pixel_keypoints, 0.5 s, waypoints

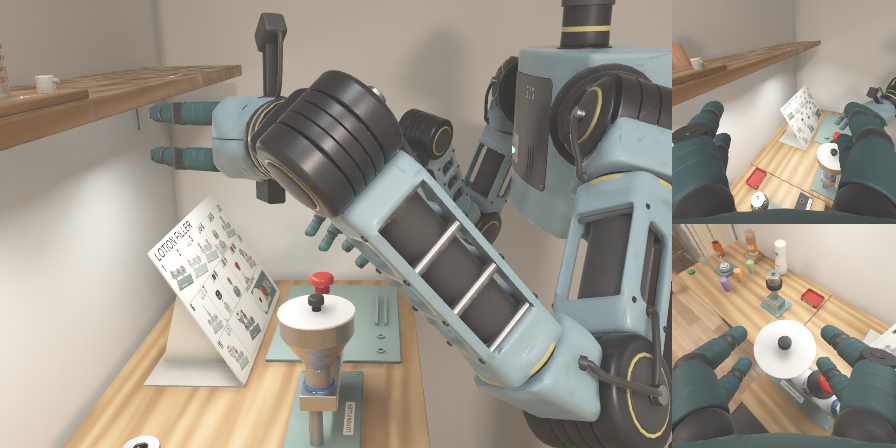R 3 28 873, -60 75 -26, -60 -22 76, 70, tips 19 -43 131, 19 43 131, -19 43 131, -19 -43 131. L -96 -84 564, -42 -16 89, 91 -6 41, 112, tips 19 66 131, 19 -66 131, -19 -66 131, -19 66 131. Base. Camera 619, -3 -95 -30

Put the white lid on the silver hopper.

R551433503523536501485512505t500499500i500500500m500501500r500499500 L438373499462366499325366499 B500500500
